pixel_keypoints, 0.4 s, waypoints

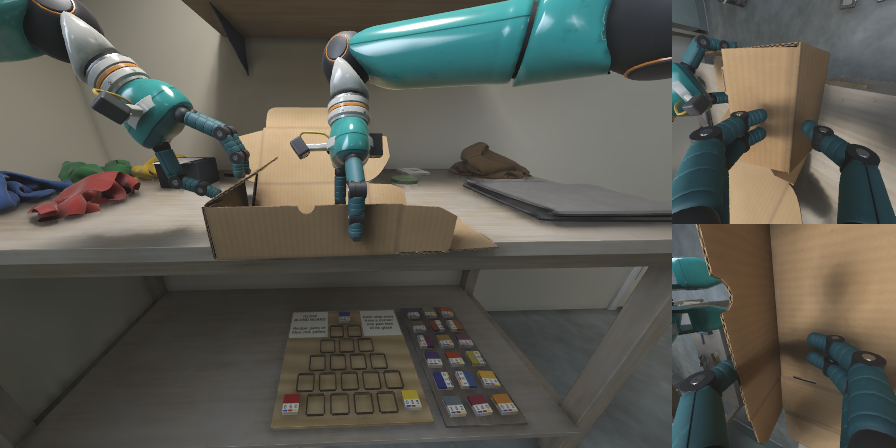R 23 6 321, 3 100 -1, -6 1 100, 52, tips 0 -36 145, 12 33 146, -12 33 146. L -165 -67 340, 65 68 34, -76 61 21, 38, tips 0 28 146, 12 -26 146, -12 -28 146. Base. Camera 964, 0 -92 -39

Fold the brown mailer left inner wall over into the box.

R512387510518512493511512510t500501500i500505502m500508502 L325328501377454504407418508t500500500i500498501m500501500 B500500500
